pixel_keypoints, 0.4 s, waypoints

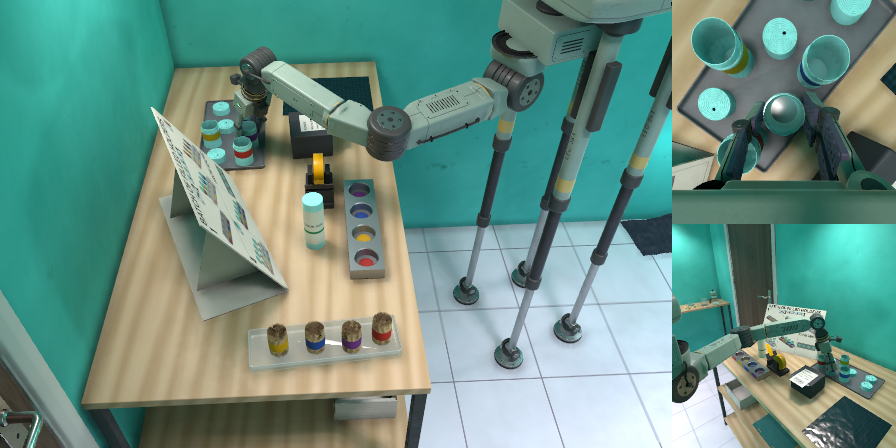R -240 -261 1657, -23 48 85, 74 -48 47, 48. Base. Camera 1031, -2 -71 -70

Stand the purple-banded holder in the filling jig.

R416292481402344484420330481 B500500500
